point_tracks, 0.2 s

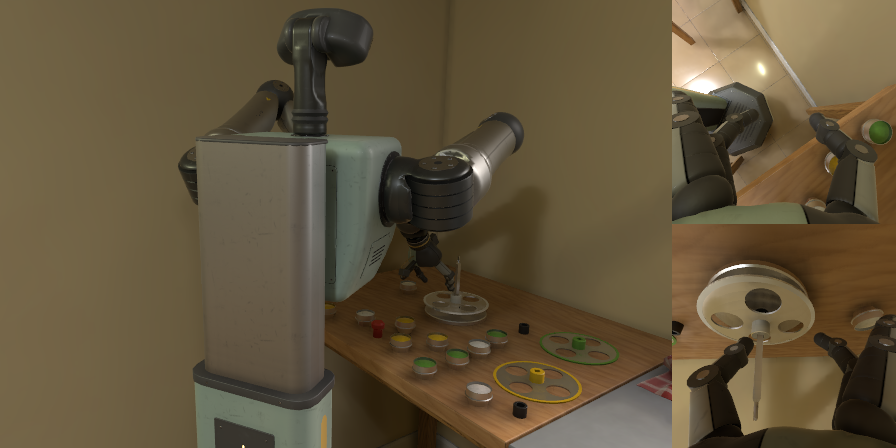R 277 160 1528, 39 74 54, -68 -17 72, 71, tips 0 -46 145, 23 100 132, 0 43 147, -23 100 132. L -124 156 1377, -51 83 22, 7 -21 98, 59, tips 0 40 145, 23 -101 131, 0 -38 147, -23 -102 129. Base. Camera 582, 1 -98 -22
0: (422.3, 249.6, 1.463)
1: (449.0, 284.9, 1.496)
2: (422.5, 276.8, 1.561)
3: (0.000, -0.046, 0.145)
4: (0.023, 0.100, 0.132)
5: (0.000, 0.043, 0.147)
6: (-0.023, 0.100, 0.132)
10: (309.1, 245.8, 1.351)
11: (287.6, 280.6, 1.416)
12: (282.4, 290.8, 1.338)
13: (0.000, 0.040, 0.145)
14: (0.023, -0.101, 0.131)
15: (0.000, -0.038, 0.147)
16: (-0.023, -0.102, 0.129)
base: (0.000, 0.000, 0.000)

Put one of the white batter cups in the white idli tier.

0: (415.9, 246.3, 1.509)
1: (441.0, 280.5, 1.548)
2: (412.1, 273.1, 1.609)
3: (0.000, -0.048, 0.145)
4: (0.023, 0.103, 0.129)
5: (0.000, 0.046, 0.147)
6: (-0.023, 0.103, 0.129)
10: (309.3, 245.8, 1.352)
11: (287.8, 280.6, 1.416)
12: (282.6, 290.8, 1.339)
13: (0.000, 0.040, 0.146)
14: (0.023, -0.104, 0.128)
